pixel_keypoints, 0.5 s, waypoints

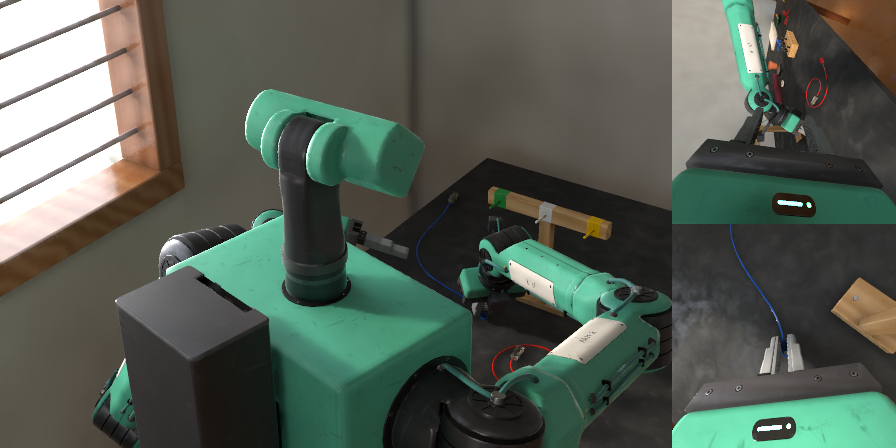R 263 150 2014, -8 50 86, 98 -11 16, 11. L 97 74 1830, 96 30 -2, -24 81 53, 60. Camera 1200, -4 -86 -52

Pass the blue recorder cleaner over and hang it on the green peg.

R661544485632601480643604480 L501578504574606497573549505
